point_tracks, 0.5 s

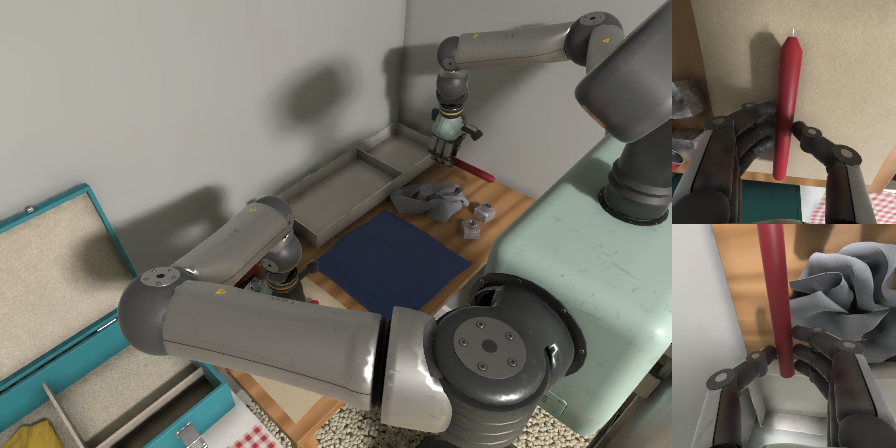R 311 -188 1329, 15 64 75, -71 60 -37, 18, tips 0 -17 144, 23 17 146, 0 18 146, -23 19 146. L -104 209 1022, -2 69 72, 70 53 -49, 18, tips 0 18 144, 23 -18 146, 0 -18 146, -23 -18 146. Base. Camera 886, -3 -72 -69
0: (450.0, 119.3, 1.238)
1: (452.8, 150.7, 1.336)
2: (444.3, 158.2, 1.322)
3: (0.000, -0.017, 0.144)
4: (0.023, 0.017, 0.146)
5: (0.000, 0.018, 0.146)
6: (-0.023, 0.019, 0.146)
10: (282.5, 288.5, 0.935)
11: (291.7, 328.0, 1.013)
12: (280.1, 316.8, 1.031)
13: (0.000, 0.018, 0.144)
14: (0.023, -0.018, 0.146)
15: (0.000, -0.018, 0.146)
16: (-0.023, -0.018, 0.146)
base: (0.000, 0.000, 0.000)

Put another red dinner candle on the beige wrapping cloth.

0: (450.0, 119.3, 1.238)
1: (451.2, 152.1, 1.333)
2: (446.1, 156.7, 1.324)
3: (0.000, -0.004, 0.139)
4: (0.023, 0.011, 0.144)
5: (0.000, 0.010, 0.143)
6: (-0.023, 0.011, 0.143)
10: (282.7, 290.2, 0.938)
11: (289.6, 327.2, 1.019)
12: (282.4, 320.3, 1.030)
13: (0.000, 0.004, 0.139)
14: (0.023, -0.011, 0.144)
15: (0.000, -0.012, 0.144)
16: (-0.023, -0.011, 0.144)
